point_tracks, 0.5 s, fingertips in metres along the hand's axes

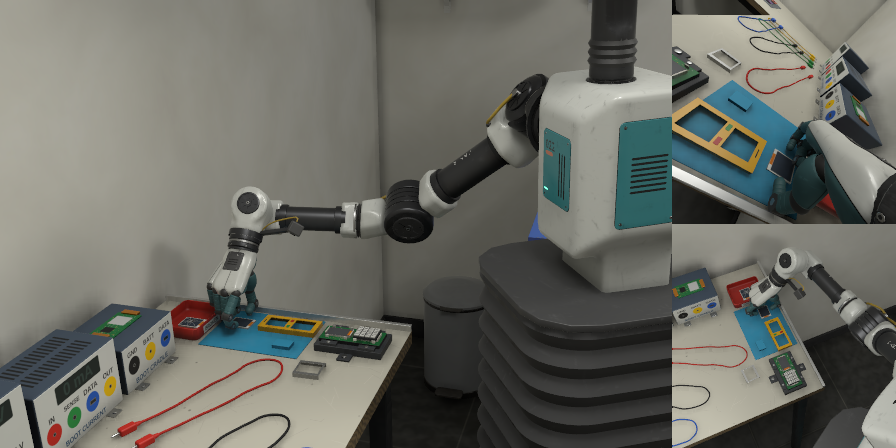R -179 188 1487, 5 94 34, -37 34 -86, 26, tips 16 18 107, 16 76 108, 7 43 74, -10 40 66, -21 39 59. Base. Camera 1545, -5 -94 -34
0: (235.2, 264.0, 1.446)
1: (246.8, 316.6, 1.507)
2: (235.1, 327.5, 1.467)
3 thumb: (0.016, 0.018, 0.107)
4 index: (0.016, 0.076, 0.108)
5 middle: (0.007, 0.043, 0.074)
6 ring: (-0.010, 0.040, 0.066)
7 little: (-0.021, 0.039, 0.059)
base: (0.000, 0.000, 0.000)

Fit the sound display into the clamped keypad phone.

0: (235.8, 267.7, 1.448)
1: (246.9, 320.4, 1.508)
2: (236.0, 330.6, 1.471)
3 thumb: (0.017, 0.023, 0.106)
4 index: (0.017, 0.072, 0.107)
5 middle: (0.007, 0.043, 0.073)
7 little: (-0.022, 0.039, 0.060)
